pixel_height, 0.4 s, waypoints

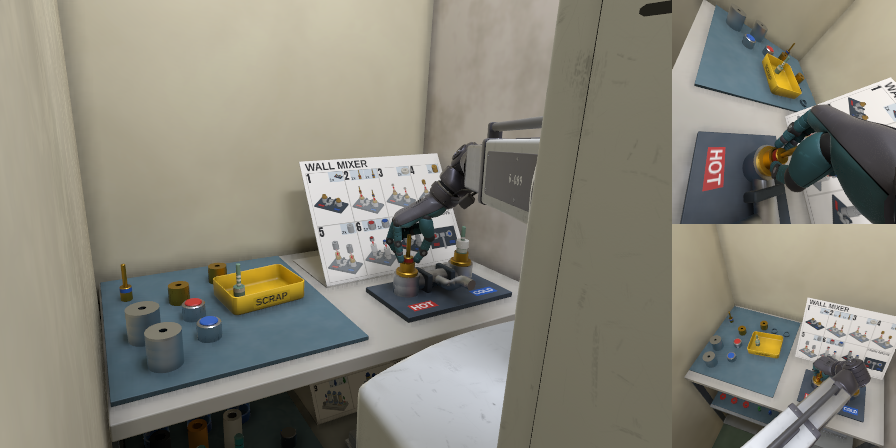R 159 337 926, -1 100 5, -99 -2 16, 20, tips 15 30 122, 23 63 123, 6 66 123, -8 29 65, -17 31 57. Base. Camera 433, 1 28 96, 100 -2 0

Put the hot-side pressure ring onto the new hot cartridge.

R408243123500502500509t500496500i500506500m500504500r500499504l500500505 B500500500
